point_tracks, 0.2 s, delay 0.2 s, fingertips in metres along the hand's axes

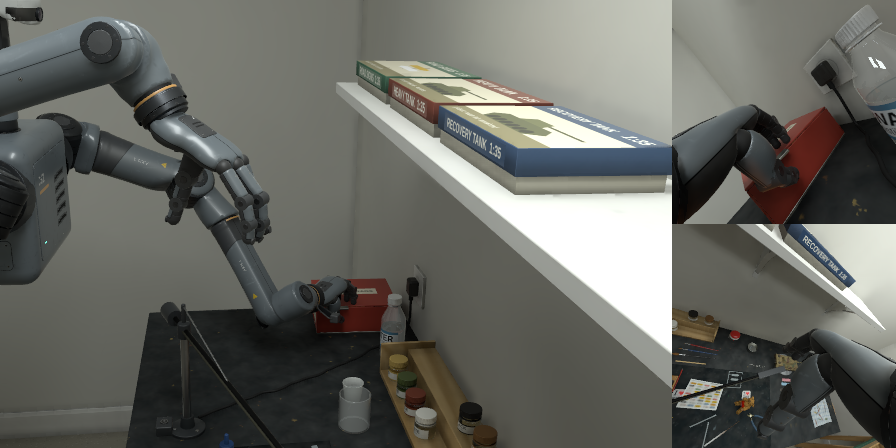R -147 -4 915, -3 95 30, 95 13 -30, 96, tips 17 -13 122, 29 106 123, 6 107 125, -18 107 121. L 22 206 1807, 28 60 74, -41 78 -48, 39, tips 17 -21 124, 26 -75 125, 6 -78 125, -15 -73 121. Base. Camera 822, 3 -95 -31
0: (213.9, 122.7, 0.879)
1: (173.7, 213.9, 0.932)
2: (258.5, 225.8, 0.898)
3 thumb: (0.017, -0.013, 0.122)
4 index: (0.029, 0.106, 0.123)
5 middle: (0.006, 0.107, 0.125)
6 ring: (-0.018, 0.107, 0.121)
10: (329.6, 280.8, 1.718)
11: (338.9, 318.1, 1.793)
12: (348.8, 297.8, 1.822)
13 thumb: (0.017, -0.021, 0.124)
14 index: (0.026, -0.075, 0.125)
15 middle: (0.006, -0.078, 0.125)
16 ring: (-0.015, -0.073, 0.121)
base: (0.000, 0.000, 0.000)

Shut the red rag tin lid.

0: (217.0, 123.1, 0.881)
1: (176.4, 214.1, 0.934)
2: (261.2, 226.1, 0.899)
10: (331.5, 276.5, 1.693)
11: (340.0, 315.8, 1.765)
12: (350.6, 295.1, 1.795)
13 thumb: (0.017, -0.016, 0.124)
14 index: (0.026, -0.076, 0.125)
15 middle: (0.006, -0.071, 0.124)
16 ring: (-0.015, -0.077, 0.121)
